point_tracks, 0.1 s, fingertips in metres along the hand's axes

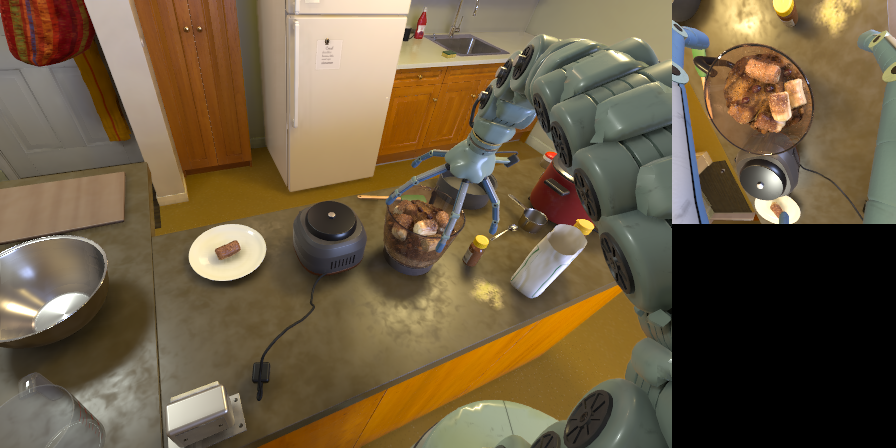R 246 -40 782, -15 56 82, -75 47 -46, 182, tips 0 -127 171, 122 -40 175, 76 104 174, -76 104 174, -122 -40 175. Camera 755, 10 -71 -70
0: (461.4, 171.6, 0.685)
1: (462.1, 188.2, 0.829)
2: (410.8, 226.3, 0.736)
3 thumb: (0.000, -0.127, 0.171)
4 index: (0.122, -0.040, 0.175)
5 middle: (0.076, 0.104, 0.174)
6 ring: (-0.076, 0.104, 0.174)
7 little: (-0.122, -0.040, 0.175)

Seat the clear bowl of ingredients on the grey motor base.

0: (457.8, 169.1, 0.717)
1: (463.6, 187.0, 0.857)
2: (404.9, 215.8, 0.779)
3 thumb: (0.000, -0.128, 0.172)
4 index: (0.122, -0.039, 0.174)
5 middle: (0.076, 0.104, 0.175)
7 little: (-0.122, -0.039, 0.174)
